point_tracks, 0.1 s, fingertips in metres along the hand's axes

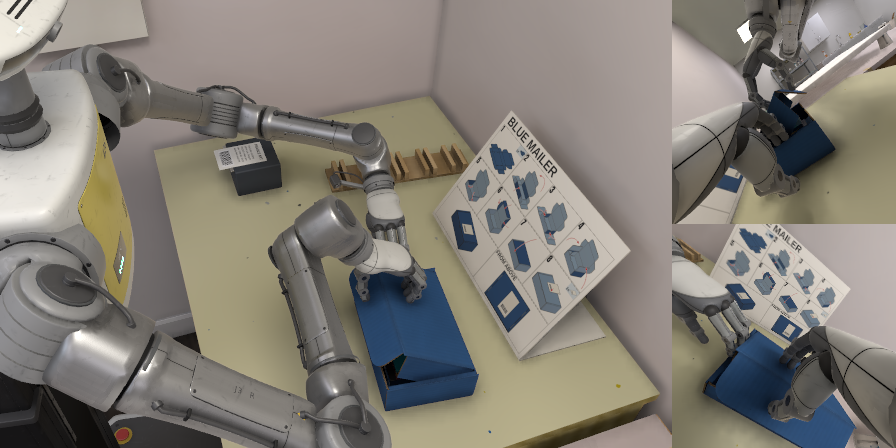R 90 120 1194, 0 71 71, 98 -14 14, 61, tips 12 13 134, 25 90 136, 7 89 136, -11 89 131. L 99 79 1346, 10 96 26, -17 -24 96, 60, tips 12 -13 134, 24 -88 135, 6 -89 135, -11 -89 131. Base. Camera 1074, 1 -71 -71
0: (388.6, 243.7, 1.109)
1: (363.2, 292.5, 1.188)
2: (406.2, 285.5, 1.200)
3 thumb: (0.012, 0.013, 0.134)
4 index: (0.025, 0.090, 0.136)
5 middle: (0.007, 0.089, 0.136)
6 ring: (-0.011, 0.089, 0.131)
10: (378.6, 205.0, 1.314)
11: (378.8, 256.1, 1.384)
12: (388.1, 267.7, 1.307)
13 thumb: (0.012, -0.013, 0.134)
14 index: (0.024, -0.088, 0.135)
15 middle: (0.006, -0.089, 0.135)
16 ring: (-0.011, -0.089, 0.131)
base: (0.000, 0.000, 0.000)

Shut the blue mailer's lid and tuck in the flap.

0: (385.7, 246.7, 1.112)
1: (368.3, 294.6, 1.195)
2: (405.6, 286.8, 1.201)
3 thumb: (0.013, 0.021, 0.134)
4 index: (0.025, 0.087, 0.135)
5 middle: (0.007, 0.088, 0.135)
6 ring: (-0.011, 0.085, 0.131)
10: (379.1, 207.8, 1.317)
11: (379.4, 259.1, 1.381)
12: (387.1, 269.1, 1.320)
15 middle: (0.006, -0.079, 0.134)
16 ring: (-0.011, -0.090, 0.131)
